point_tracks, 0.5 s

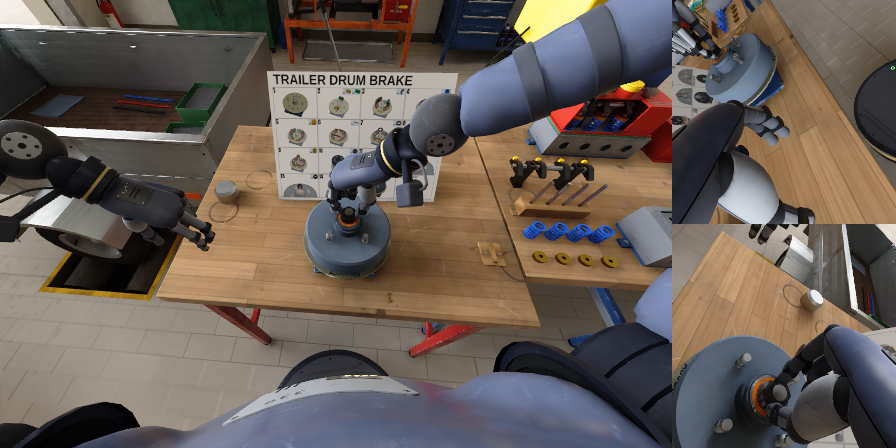R 25 -25 480, 0 56 83, -96 -24 16, 9, tips 14 30 124, 16 63 125, 7 45 63, -10 43 56, -22 42 51. L -290 32 467, 0 56 83, -100 -4 2, 75, tips 15 -2 124, 24 -92 125, 6 -92 125, -10 -40 66, -21 -39 60. Base. Head -7 56. Camera 1393, 0 -56 -83
0: (351.4, 162.5, 0.381)
1: (355.2, 211.7, 0.478)
2: (340.7, 208.3, 0.482)
3: (0.014, 0.030, 0.124)
4: (0.016, 0.063, 0.125)
5: (0.007, 0.045, 0.063)
6: (-0.010, 0.043, 0.056)
7: (-0.022, 0.042, 0.051)
10: (138.4, 199.3, 0.368)
11: (155.4, 239.0, 0.469)
12: (205.4, 241.0, 0.466)
13: (0.015, -0.002, 0.124)
14: (0.024, -0.092, 0.125)
15: (0.006, -0.092, 0.125)
16: (-0.010, -0.040, 0.066)
17: (-0.021, -0.039, 0.060)
base: (0.000, 0.000, 0.000)
head: (-0.126, 0.978)

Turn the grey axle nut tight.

0: (351.2, 163.9, 0.380)
1: (352.3, 213.5, 0.476)
2: (343.8, 208.6, 0.483)
3: (0.020, 0.059, 0.113)
4: (0.021, 0.035, 0.112)
6: (-0.010, 0.043, 0.055)
7: (-0.021, 0.041, 0.051)
10: (138.3, 199.5, 0.367)
11: (155.4, 239.2, 0.468)
12: (205.2, 241.2, 0.466)
13: (0.015, -0.001, 0.124)
16: (-0.010, -0.040, 0.065)
17: (-0.021, -0.039, 0.059)
head: (-0.125, 0.978)
